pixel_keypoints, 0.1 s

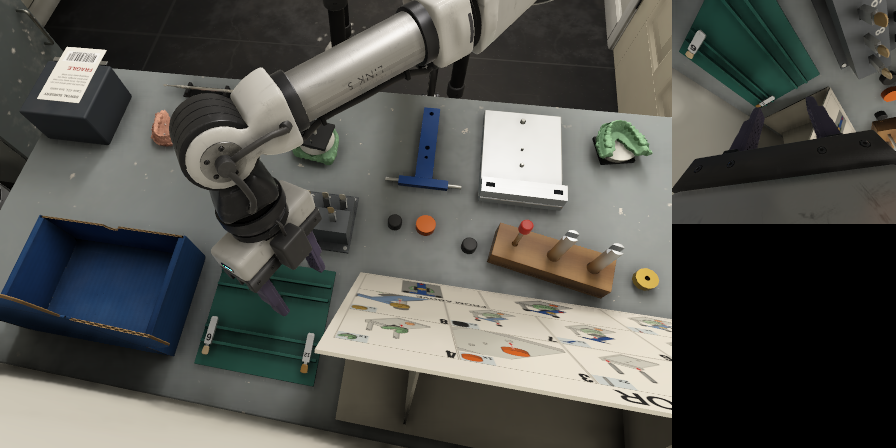R -47 72 548, 26 64 73, 60 -70 40, 59. Base. Camera 609, -9 -42 -90

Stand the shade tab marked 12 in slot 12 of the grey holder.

R422548493448667501479582503
